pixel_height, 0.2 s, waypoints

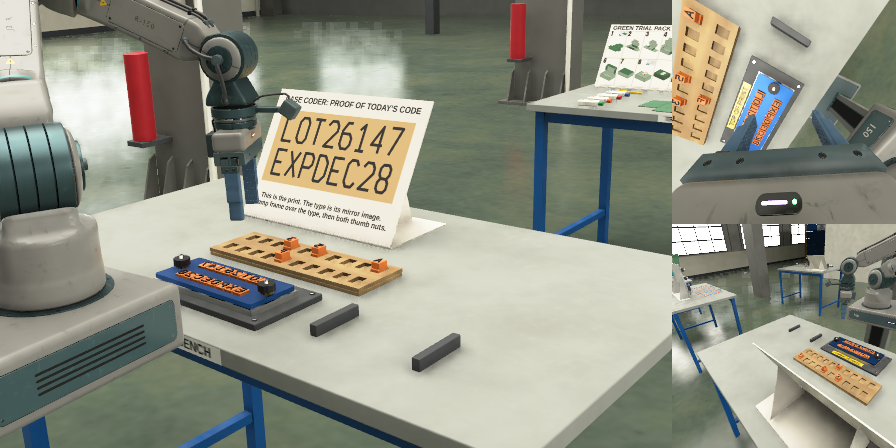R -156 347 1252, 2 100 0, -15 0 -99, 80. Base. Camera 535, -1 29 96, 100 5 0

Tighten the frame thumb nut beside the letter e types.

done
